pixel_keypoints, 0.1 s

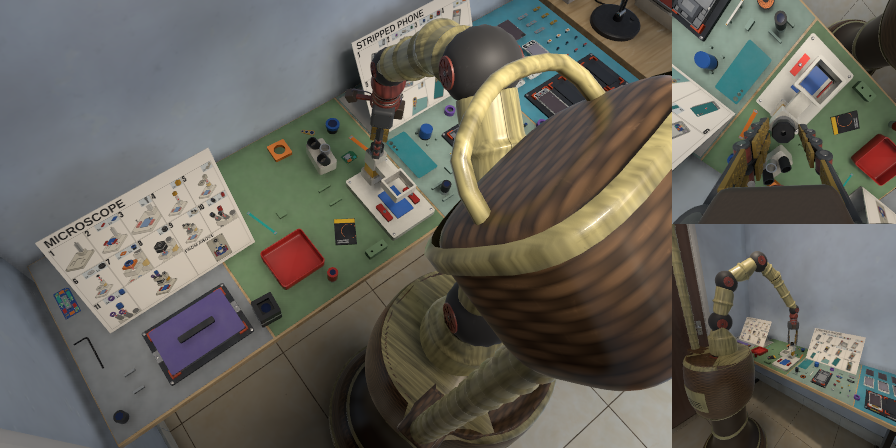R 109 -207 1367, -3 46 89, -17 87 -46, 45. Base. Camera 2092, 3 -46 -89

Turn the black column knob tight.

R545335500536366499545395501 B500500500
